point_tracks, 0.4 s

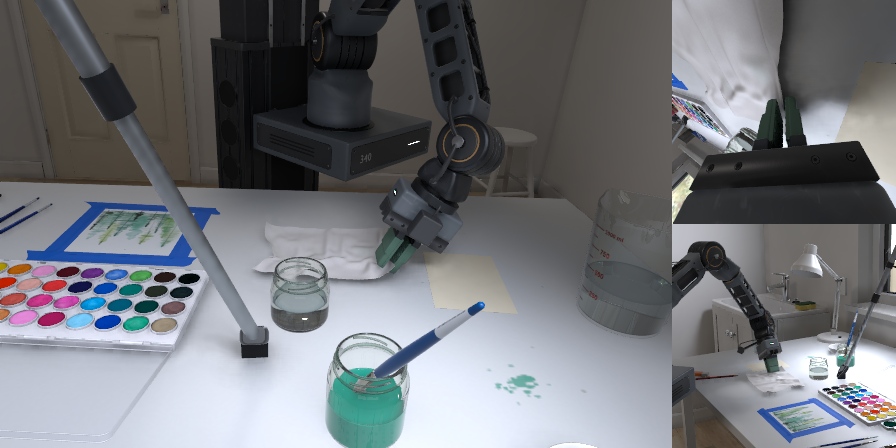R 75 47 695, -52 77 36, 85 46 24, 8. Camera 358, 5 -90 -43
0: (438.4, 188.6, 0.652)
1: (379.7, 251.7, 0.692)
2: (396.0, 260.5, 0.698)

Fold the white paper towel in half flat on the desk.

0: (436.7, 190.0, 0.653)
1: (379.5, 253.5, 0.693)
2: (393.1, 260.9, 0.699)
